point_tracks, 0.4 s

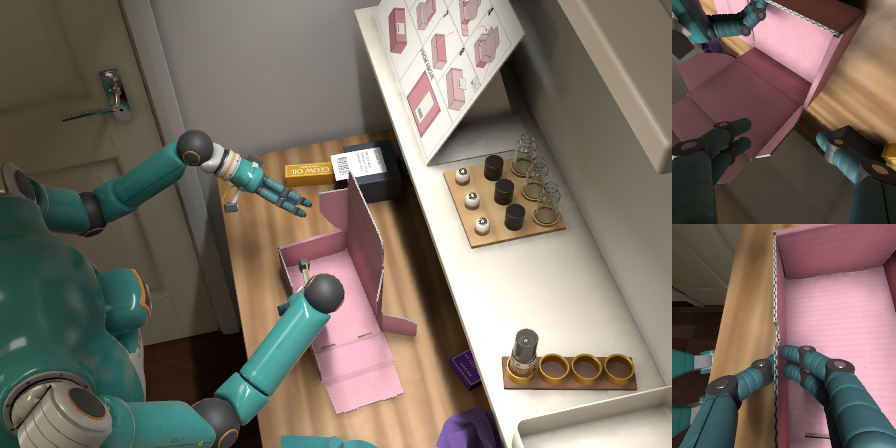R -73 170 1847, -22 19 95, 94 -20 26, 0, tips 0 -9 145, 12 4 144, -12 5 144. L -79 -43 1850, 84 45 29, -23 -19 95, 71, tips 0 45 146, 12 -43 147, -12 -44 147. Base. Camera 1595, -6 -62 -79
0: (310.6, 299.9, 1.732)
1: (294.1, 307.7, 1.844)
2: (303.5, 305.5, 1.850)
3: (0.000, -0.009, 0.145)
4: (0.012, 0.004, 0.144)
5: (-0.012, 0.005, 0.144)
10: (244.8, 174.3, 1.815)
11: (292.1, 198.3, 1.893)
12: (300.6, 206.0, 1.806)
13: (0.000, 0.045, 0.146)
14: (0.012, -0.043, 0.147)
15: (-0.012, -0.044, 0.147)
base: (0.000, 0.000, 0.000)

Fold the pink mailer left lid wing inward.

0: (309.9, 299.8, 1.731)
1: (292.1, 308.9, 1.842)
2: (303.9, 306.2, 1.849)
3: (0.000, -0.014, 0.145)
4: (0.012, 0.009, 0.144)
5: (-0.012, 0.009, 0.144)
10: (228.4, 191.0, 1.838)
11: (275.7, 214.0, 1.917)
12: (283.4, 222.4, 1.829)
14: (0.012, -0.044, 0.147)
15: (-0.012, -0.045, 0.147)
